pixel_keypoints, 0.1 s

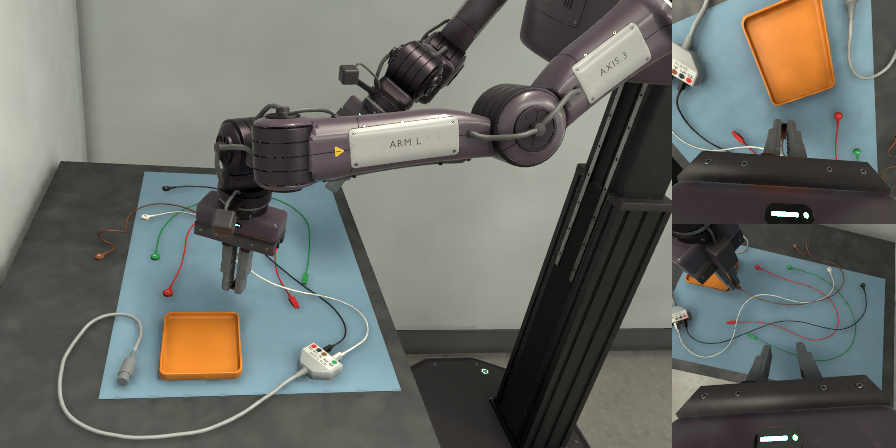R -12 -75 990, -62 74 25, -42 -59 69, 35. L -141 80 875, -17 85 49, -96 -27 13, 8. Camera 566, 13 -86 -49

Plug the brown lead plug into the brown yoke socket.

R541347499496446488479417486 L414464491396573491410579492
